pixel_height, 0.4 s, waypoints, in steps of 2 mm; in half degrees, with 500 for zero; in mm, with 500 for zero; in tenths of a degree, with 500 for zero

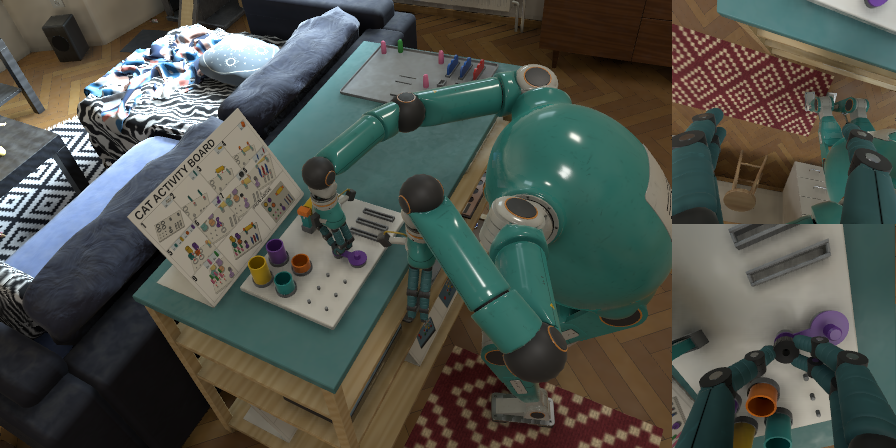R -156 1066 946, 1 100 0, 69 -1 -73, 16, tips 0 -17 145, 12 18 146, -12 14 146. L 41 916 693, 0 100 0, 30 0 95, 126, tips 0 75 145, 12 -74 147, -12 -74 147. Base. Camera 1923, -11 72 69, 99 14 0

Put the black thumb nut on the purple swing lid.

R335244428500604500484t500517493i500484493m500488495 L424282503 B500500500
